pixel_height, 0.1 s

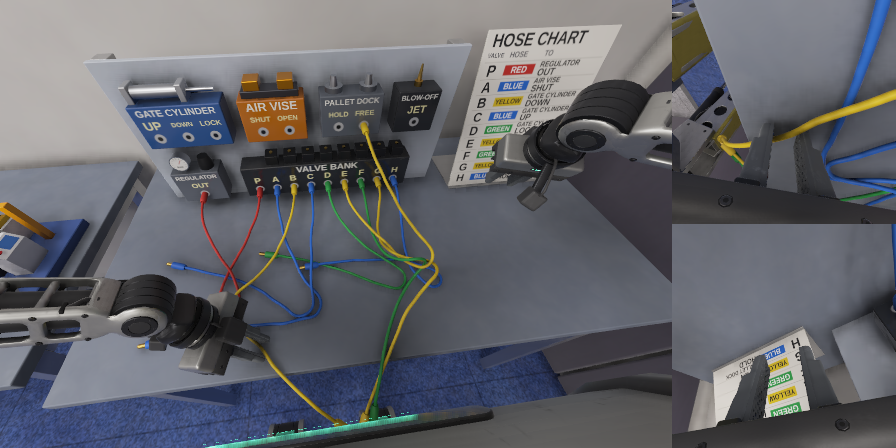R 327 335 377, 11 87 48, -97 0 22, 30. L -139 496 104, 50 87 -6, 10 0 99, 22. Base. Head -7 52. Camera 513, 0 79 62, 100 0 0

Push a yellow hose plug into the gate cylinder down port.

R501177178 L277346017500501500500 B500500500 E500499
